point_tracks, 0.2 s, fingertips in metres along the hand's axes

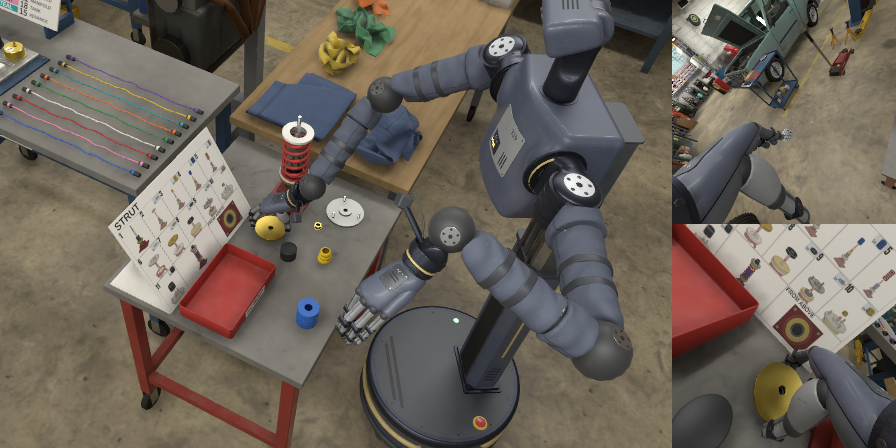R -190 11 1938, -11 64 76, -97 -23 5, 85, tips 15 -2 124, 24 98 125, 6 98 125, -10 42 56, -22 42 51. L 60 157 1147, -11 64 76, 86 -32 40, 96, tips 15 12 123, 21 -106 124, 4 -106 125, -13 -107 122, -28 -104 102. Base. Camera 1512, 11 -65 -76
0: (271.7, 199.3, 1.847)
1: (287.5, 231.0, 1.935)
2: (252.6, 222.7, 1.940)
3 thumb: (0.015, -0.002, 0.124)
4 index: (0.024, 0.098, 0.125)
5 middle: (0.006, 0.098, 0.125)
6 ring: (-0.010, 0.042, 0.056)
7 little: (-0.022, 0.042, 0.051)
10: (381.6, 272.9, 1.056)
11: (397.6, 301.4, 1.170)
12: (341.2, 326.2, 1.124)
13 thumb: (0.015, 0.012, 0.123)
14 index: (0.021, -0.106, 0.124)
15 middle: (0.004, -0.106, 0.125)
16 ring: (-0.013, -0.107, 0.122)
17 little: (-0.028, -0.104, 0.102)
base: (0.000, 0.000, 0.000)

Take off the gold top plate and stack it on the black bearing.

0: (271.8, 199.4, 1.848)
1: (287.1, 231.0, 1.936)
2: (253.1, 222.9, 1.941)
5 middle: (0.006, 0.099, 0.125)
10: (381.6, 273.0, 1.056)
11: (397.6, 301.5, 1.170)
12: (341.2, 326.3, 1.124)
